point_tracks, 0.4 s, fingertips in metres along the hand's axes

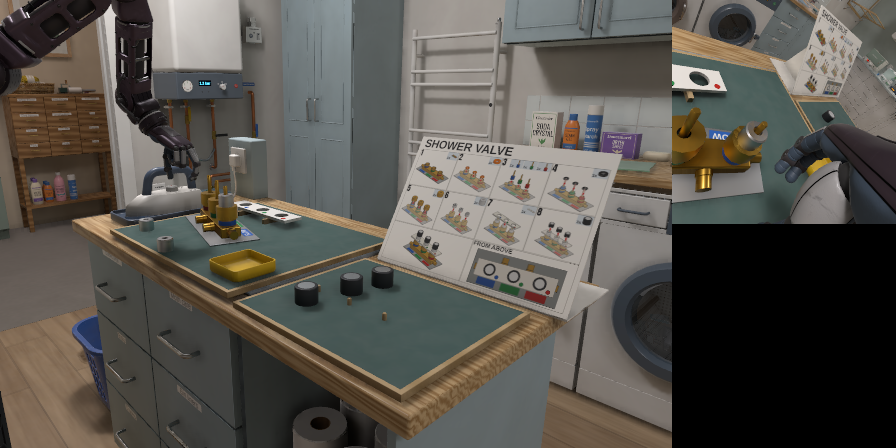R -360 -114 1177, 0 96 27, 97 7 -24, 44, tips 13 11 105, 20 67 106, 5 67 105, -8 34 55, -18 33 50. Base. Camera 372, 0 -96 -27
0: (176.2, 121.8, 1.145)
1: (168.4, 173.5, 1.185)
2: (192.9, 174.7, 1.169)
3 thumb: (0.013, 0.011, 0.105)
4 index: (0.020, 0.067, 0.106)
5 middle: (0.005, 0.067, 0.105)
6 ring: (-0.008, 0.034, 0.055)
7 little: (-0.018, 0.033, 0.050)
base: (0.000, 0.000, 0.000)

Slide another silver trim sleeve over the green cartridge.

0: (171.0, 131.4, 1.126)
1: (163.4, 183.5, 1.168)
2: (187.6, 185.3, 1.148)
3 thumb: (0.013, 0.010, 0.105)
4 index: (0.020, 0.068, 0.106)
5 middle: (0.005, 0.068, 0.105)
